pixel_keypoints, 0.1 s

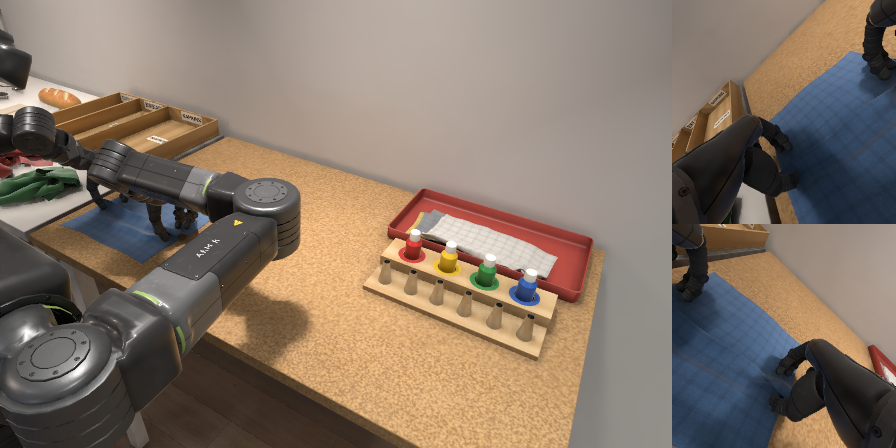R -337 9 974, -3 82 57, 48 -49 73, 34, tips 15 19 124, 24 64 125, 6 72 125, -10 40 66, -21 39 60. L -505 -57 1063, -2 83 56, -60 44 -67, 35, tips 15 -18 125, 24 -65 126, 6 -71 125, -10 -40 66, -21 -39 60. Base. Camera 1380, 3 -83 -56

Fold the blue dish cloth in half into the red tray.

R329433502331516504347499500t500501500i500495500m500500500r500500499l500500500 L265392502270470504288458499t500493499i500507499m500502500r500500500l501500500 B500500500
